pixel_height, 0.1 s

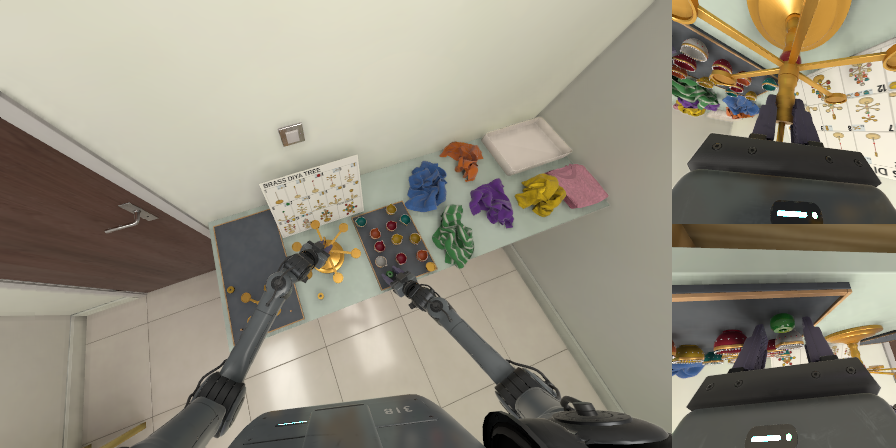R 239 1002 155, -38 74 55, -82 0 -57, 50. L -39 859 241, 39 74 54, -81 0 59, 24. Base. Head -6 69. Camera 1033, 0 93 36, 100 0 0

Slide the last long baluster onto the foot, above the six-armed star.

R389272031500500500460 L325245173500500500518 B500500500 E501500
